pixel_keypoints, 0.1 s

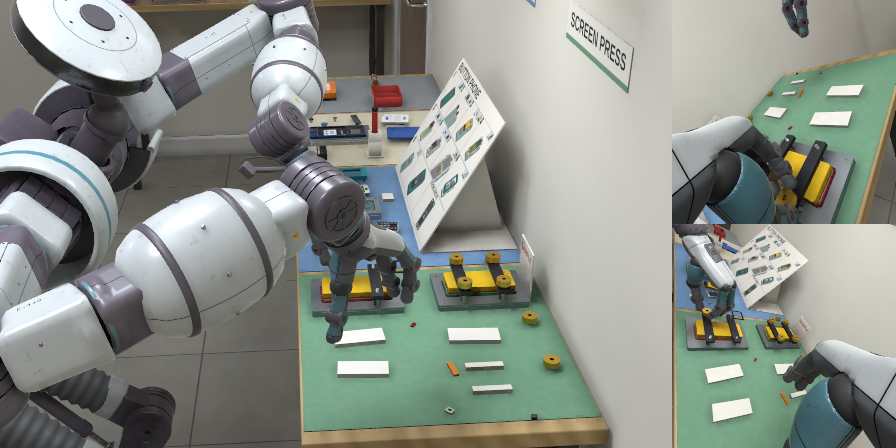R 46 120 1257, 1 89 45, 67 -35 66, 119, tips 21 -14 152, 33 130 154, 9 130 154. L -2 63 1606, 7 89 44, -83 -19 52, 15, tips 21 -38 153, 34 -74 154, 9 -74 154. Camera 838, -2 -89 -45

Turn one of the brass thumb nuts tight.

R532513500t500500500i500500500m500500500 L493460501493547498501553501t501479494i498511497m499510496
